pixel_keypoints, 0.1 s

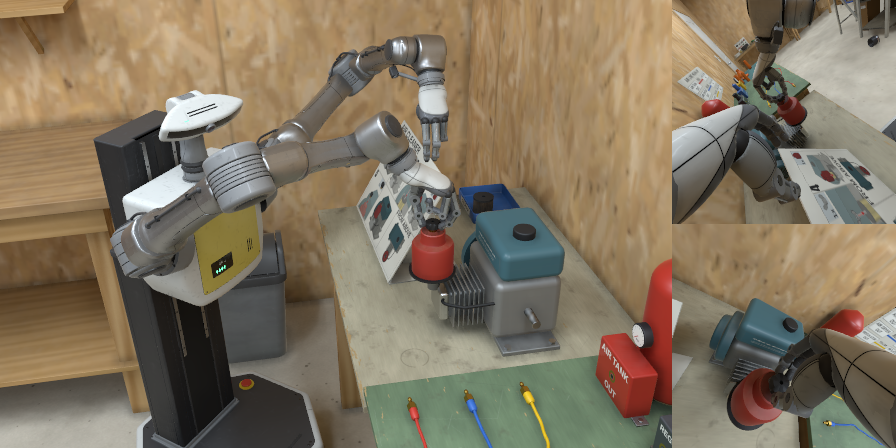R 208 -6 1532, 5 86 50, 98 5 -18, 25, tips 15 29 134, 26 70 135, 7 69 135, -11 44 65. L 222 -182 1725, 5 86 50, -5 -50 87, 65, tips 12 -10 134, 26 -91 135, 7 -91 135, -11 -44 71. Base. Camera 1045, -5 -86 -50

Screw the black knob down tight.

R597418501589493502603495499t504534487i497484495m499486494r500501497 L591315500588374502593398498t500500500i500500500m500501500r500500500 B500500500
